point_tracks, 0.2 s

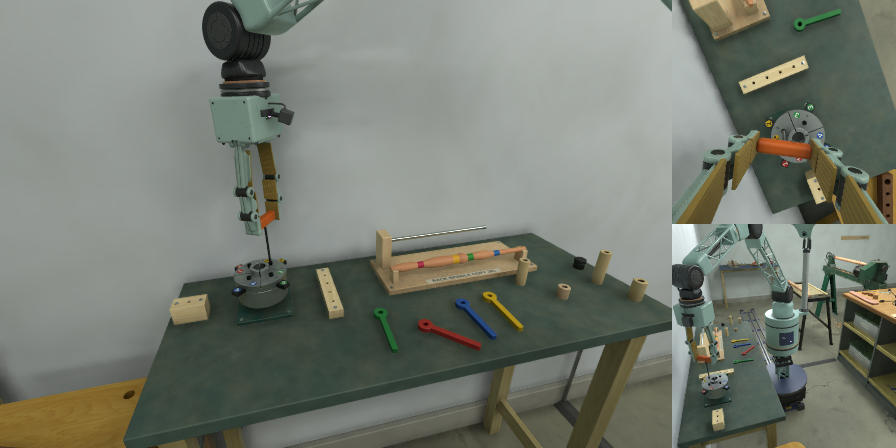R -155 -17 691, 4 92 40, -30 39 -87, 73. Base. Camera 1325, -4 -92 -40
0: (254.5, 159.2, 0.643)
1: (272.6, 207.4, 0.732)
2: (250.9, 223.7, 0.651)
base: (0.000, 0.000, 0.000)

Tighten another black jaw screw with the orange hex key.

0: (254.3, 157.7, 0.642)
1: (270.6, 206.8, 0.727)
2: (252.9, 221.5, 0.653)
